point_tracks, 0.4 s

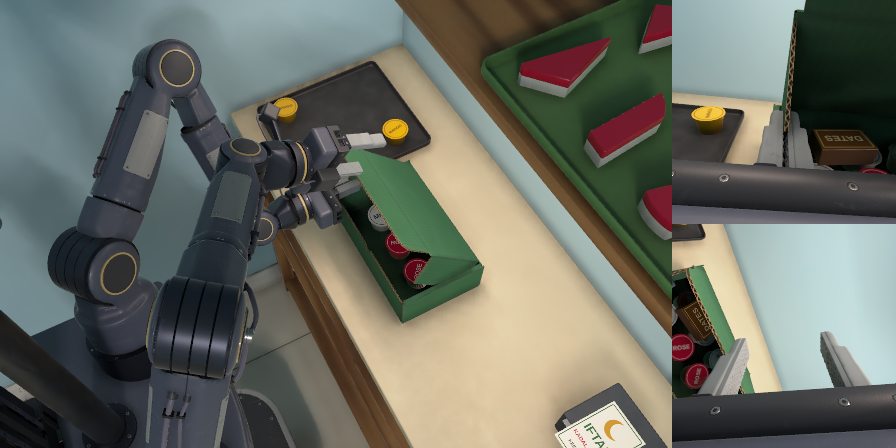R 46 -109 1099, 80 -15 58, 44 -50 -74, 66. L 54 -88 1324, 89 -40 22, 45 74 -50, 2. Base. Camera 1194, -6 -52 -85
0: (300.9, 161.4, 1.030)
1: (351.7, 169.3, 1.132)
2: (377.5, 138.0, 1.067)
10: (306.4, 201.3, 1.297)
11: (365.9, 180.8, 1.318)
12: (360.4, 172.6, 1.329)
base: (0.000, 0.000, 0.000)

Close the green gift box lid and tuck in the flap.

0: (303.6, 150.6, 1.066)
1: (353.8, 166.9, 1.165)
2: (376.3, 129.0, 1.109)
10: (306.4, 201.4, 1.297)
11: (365.8, 180.6, 1.319)
12: (360.7, 173.0, 1.329)
